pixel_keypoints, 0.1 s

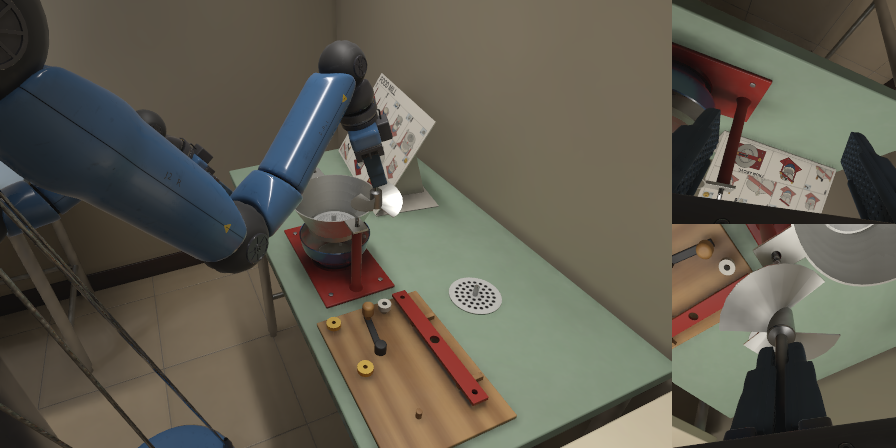R 78 -88 842, 30 71 63, -8 -64 76, 10. L -268 -81 1039, 45 46 77, -63 -45 64, 94. Base. Camera 721, -2 -81 -58

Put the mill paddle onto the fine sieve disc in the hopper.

R506326554523412551522404542 L348403500373433500396462500 B500500500
